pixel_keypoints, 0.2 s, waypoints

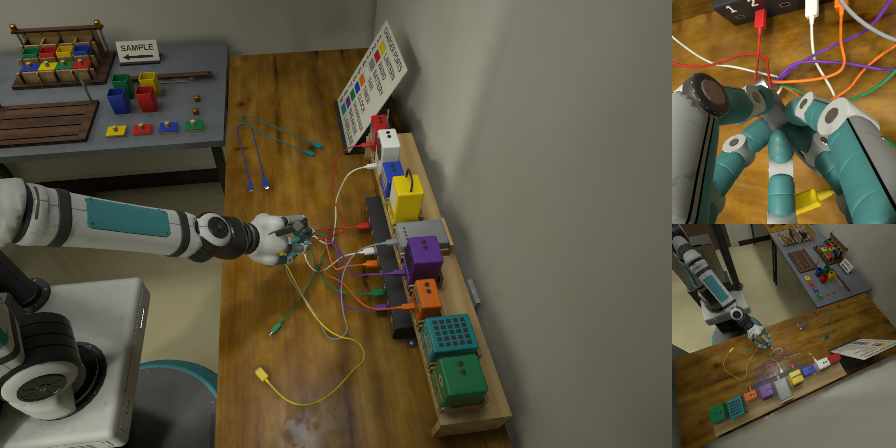R -77 35 966, 59 5 81, -54 77 35, 10, tips 0 -24 147, 13 -3 148, 5 5 145, -7 5 145, -14 -4 148. Base. Camera 906, 1 -63 -78

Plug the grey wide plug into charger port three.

R424515513465516514460525510t500509496i484504491m494492494r508492494l515504492 B500500500
